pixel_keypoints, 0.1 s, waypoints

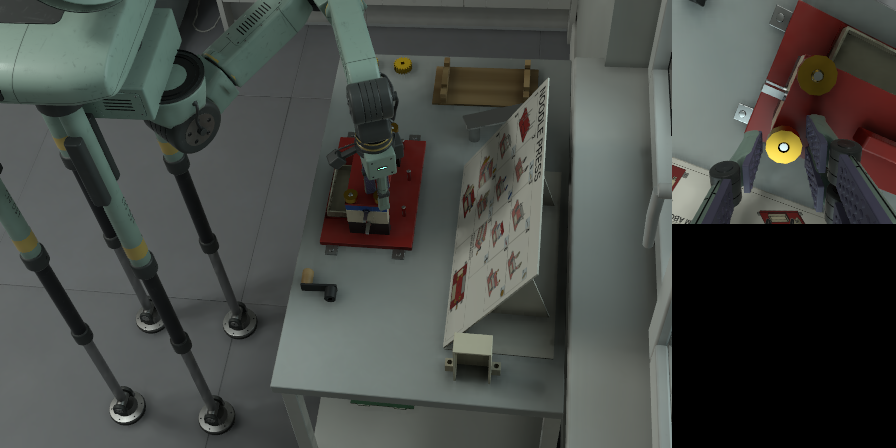R 81 -58 1817, 10 59 80, -25 -77 59, 33. Base. Camera 1560, -11 -59 -80

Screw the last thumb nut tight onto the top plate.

R537388500554464500532439499 B500499500
